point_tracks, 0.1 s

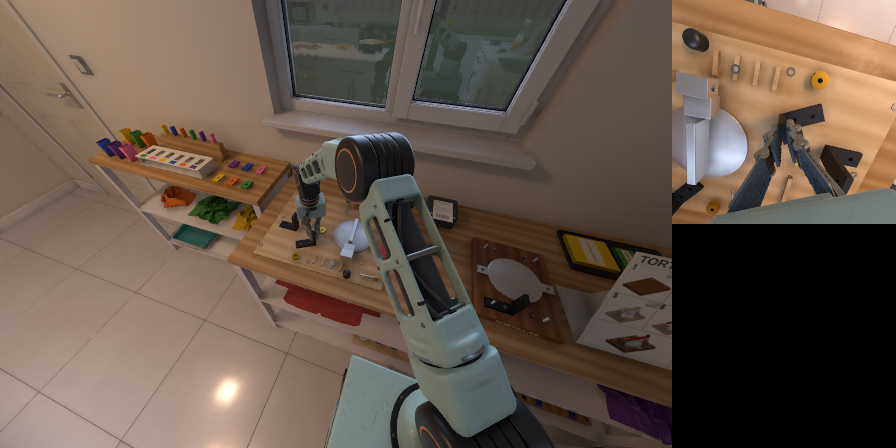R -85 40 859, 0 66 75, -98 14 -12, 9. Base. Camera 730, 0 -66 -75
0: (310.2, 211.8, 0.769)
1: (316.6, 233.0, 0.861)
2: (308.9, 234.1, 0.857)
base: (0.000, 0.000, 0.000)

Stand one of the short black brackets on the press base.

0: (310.3, 210.1, 0.763)
1: (315.5, 231.9, 0.854)
2: (310.2, 232.6, 0.852)
